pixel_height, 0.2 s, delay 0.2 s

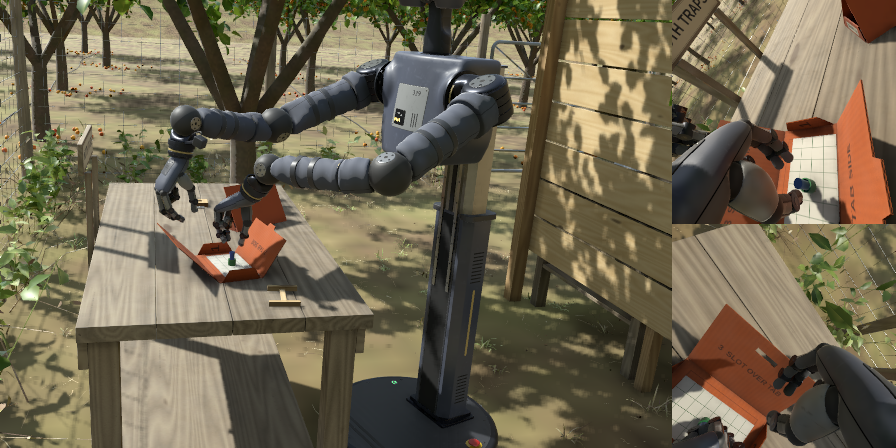R -334 475 1608, 38 89 25, -75 46 -48, 24, tips 15 27 125, 24 66 126, 6 66 125, -10 40 66, -21 39 60. L -221 544 1633, -3 100 -5, 86 0 -51, 32, tips 15 -23 124, 23 -70 125, 6 -70 126, -10 -41 66, -22 -39 59. Base. Camera 616, 2 29 96, 100 -7 0

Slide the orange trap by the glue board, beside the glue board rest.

R186211142500500500501t500500500m500500500r500500500l500500500 L233238072499500501499t499500500i501500500m500500500r500500500l500501499 B500500500
